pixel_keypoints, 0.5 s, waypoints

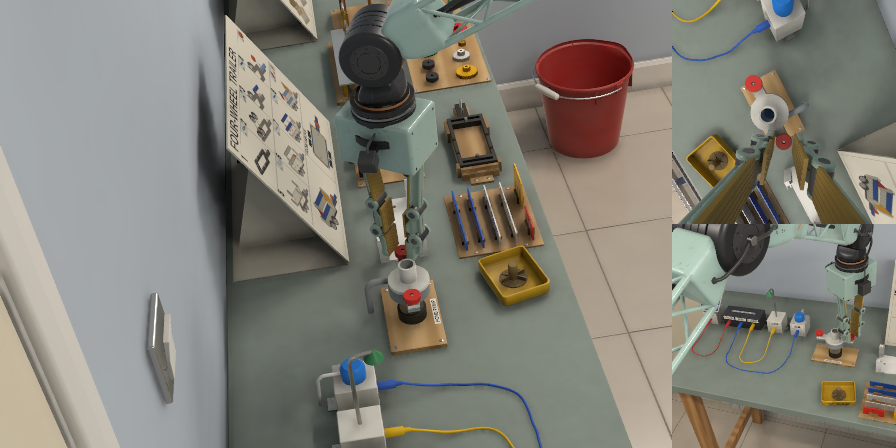R 98 25 1683, 14 77 63, -86 -22 46, 29. Camera 1196, -14 -77 -62

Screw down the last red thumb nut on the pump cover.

R555428500579516509549530491
